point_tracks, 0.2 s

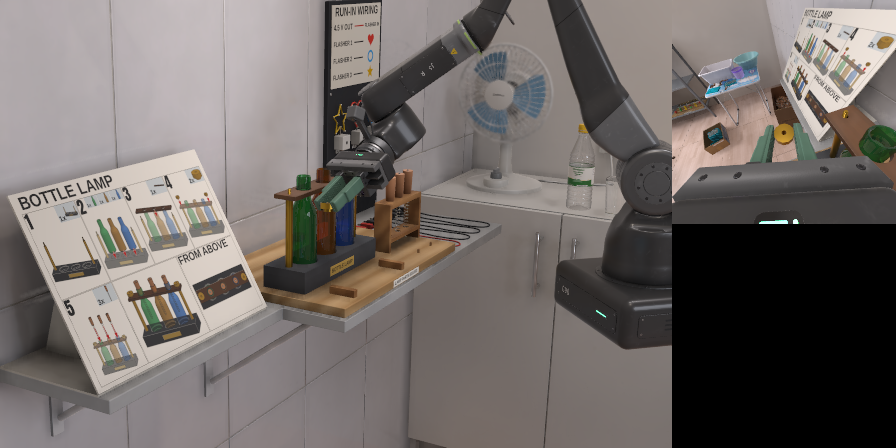R -11 -36 1677, -57 61 -56, -74 -8 67, 27. Camera 586, 2 -97 -26
0: (367.6, 161.1, 1.744)
1: (338.7, 202.5, 1.662)
2: (318.5, 200.8, 1.693)

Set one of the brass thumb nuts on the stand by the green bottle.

0: (339.9, 145.3, 1.746)
1: (316.0, 187.6, 1.663)
2: (305.5, 186.8, 1.673)
